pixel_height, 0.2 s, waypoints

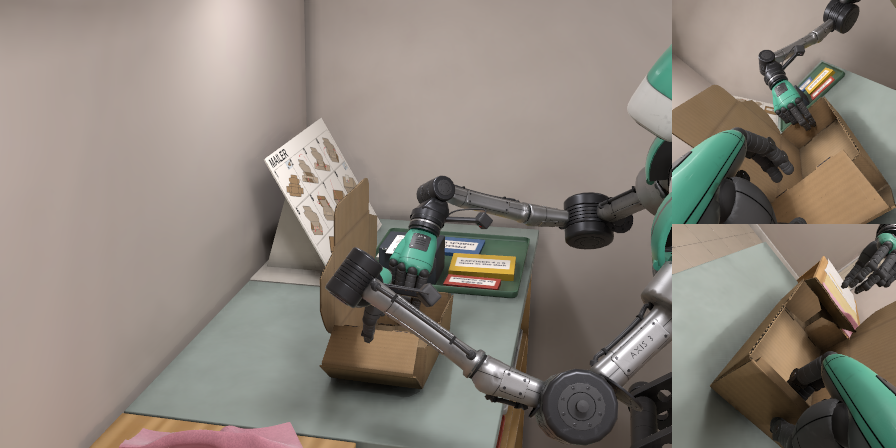R 132 693 1653, -20 98 -1, -25 -6 -97, 3, tips 16 41 121, 22 59 124, 6 59 123, -10 44 56, -22 42 51. L 50 602 1378, -4 91 41, -24 39 -89, 43, tips 15 -18 124, 24 -76 126, 7 -76 125, -10 -40 66, -21 -39 59. Base. Camera 736, 0 31 95, 100 1 0

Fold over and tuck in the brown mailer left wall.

R411310034500500498497t504529484i498486494m500488494r500499501l501499501 L370341100513501496501t500500500i499499500m500500500r500500500l501500500 B500500500
